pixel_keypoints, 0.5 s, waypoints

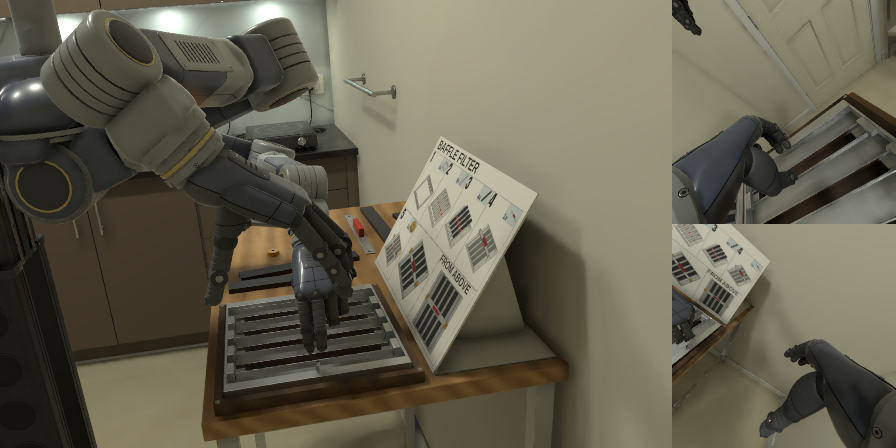R -56 57 541, 7 94 34, 98 -12 14, 96, tips 15 -12 123, 21 106 124, 4 106 125, -13 107 122, -28 104 102. L -33 168 860, 10 96 26, -13 -25 96, 31, tips 15 -24 124, 23 -70 125, 6 -71 125, -10 -41 65, -21 -39 59. Base. Camera 1370, -7 -94 -34

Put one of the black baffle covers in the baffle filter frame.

R426403501379601501500575501t500500500 L454480691459565689463584691t500505500i500496500m500496500r500500500l500500500 B500500500
